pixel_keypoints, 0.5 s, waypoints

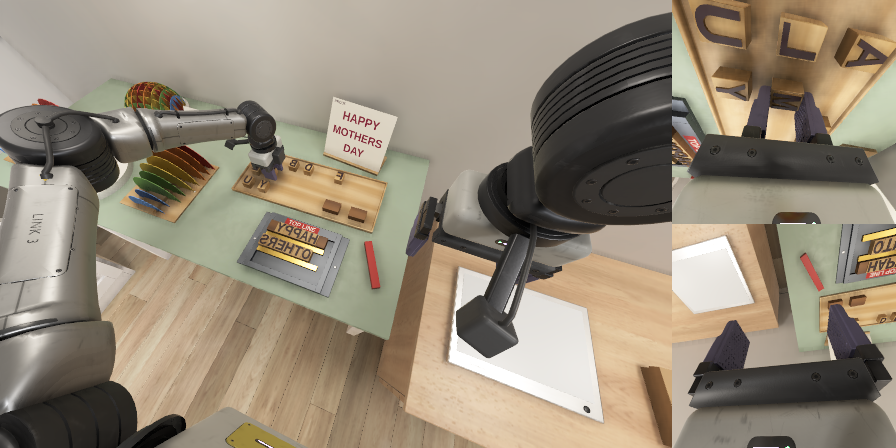R 146 35 265, 0 47 88, -93 -31 17, 94. L -194 -165 694, 0 47 88, 34 -83 45, 31. Camera 568, 0 -47 -88

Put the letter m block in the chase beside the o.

R702452502 L432381376447423395439439398
